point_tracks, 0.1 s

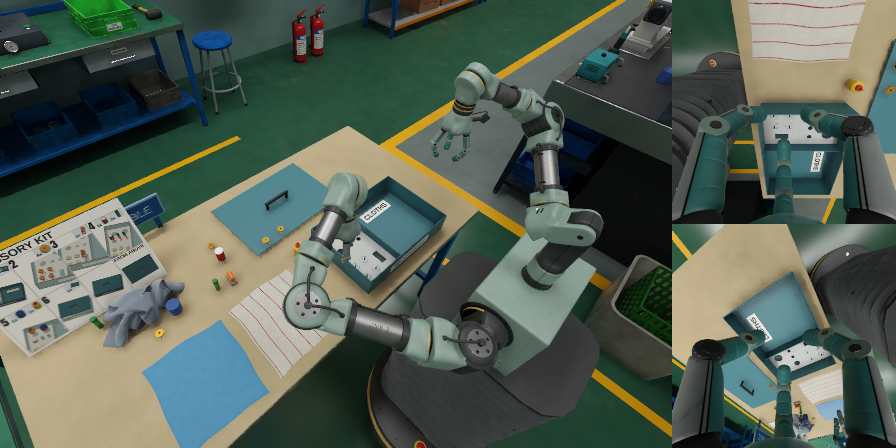R 356 -231 1106, -6 64 76, -28 73 -63, 50, tips 0 -33 147, 29 17 147, -29 17 147. L 12 73 985, -6 64 77, -96 -24 13, 44, tips 0 30 146, 26 -15 147, -26 -15 146. Base. Camera 1062, 5 -64 -77
0: (457.9, 118.5, 1.015)
1: (446.4, 144.7, 1.128)
2: (444.7, 157.6, 1.084)
3: (0.000, -0.033, 0.147)
4: (0.029, 0.017, 0.147)
5: (-0.029, 0.017, 0.147)
10: (342.5, 221.4, 0.893)
11: (328.6, 245.6, 0.989)
12: (350.2, 251.3, 0.980)
13: (0.000, 0.030, 0.146)
14: (0.026, -0.015, 0.147)
15: (-0.026, -0.015, 0.146)
base: (0.000, 0.000, 0.000)

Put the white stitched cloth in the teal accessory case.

0: (457.5, 118.5, 1.015)
1: (446.1, 144.7, 1.129)
2: (444.4, 157.7, 1.085)
4: (0.029, 0.016, 0.147)
5: (-0.028, 0.016, 0.147)
10: (342.3, 221.4, 0.893)
11: (328.4, 245.6, 0.989)
12: (350.2, 251.3, 0.981)
15: (-0.026, -0.015, 0.147)
base: (0.006, 0.047, 0.000)
